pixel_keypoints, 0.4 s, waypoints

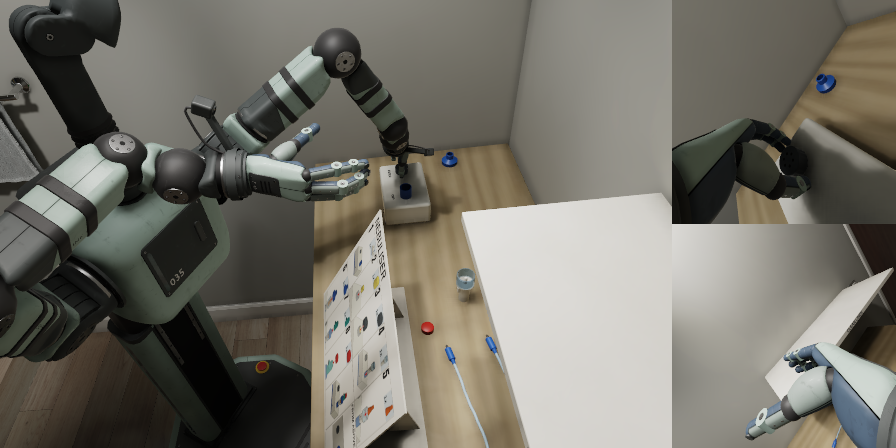R 1 -97 630, 79 -48 38, 62 58 -53, 81, tips 13 -10 103, 18 89 104, 3 90 105, -11 90 102. L 181 -156 1354, 11 70 71, -13 72 -69, 45, tips 13 -10 104, 20 -68 105, 6 -68 105, -8 -34 55. Base. Camera 1755, -12 -70 -70

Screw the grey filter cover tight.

R420450501476357501525415501 L564359501572419505557407496t500500500i500501500m500500500r500500500 B500500500
